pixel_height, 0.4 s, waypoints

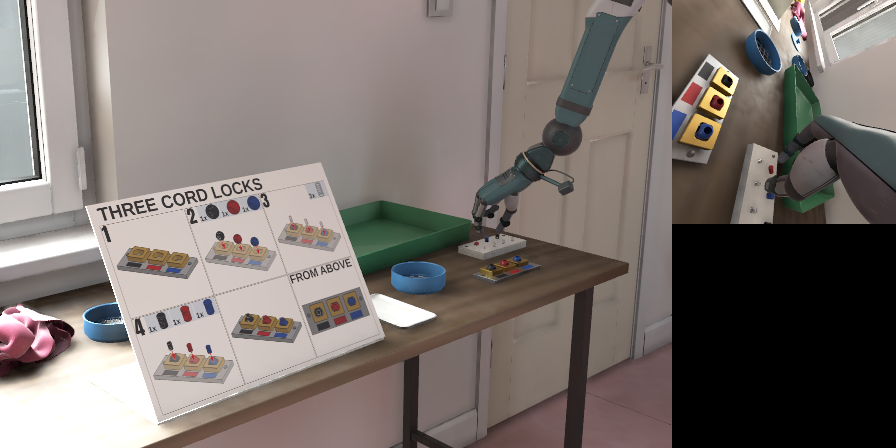R 316 503 1799, -6 92 38, -99 0 -16, 14, tips 15 27 125, 15 68 127, 6 44 74. Base. Camera 563, 0 27 96, 100 0 0

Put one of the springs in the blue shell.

R490227059500500500557t501461497i501538497m500500500 B500500500
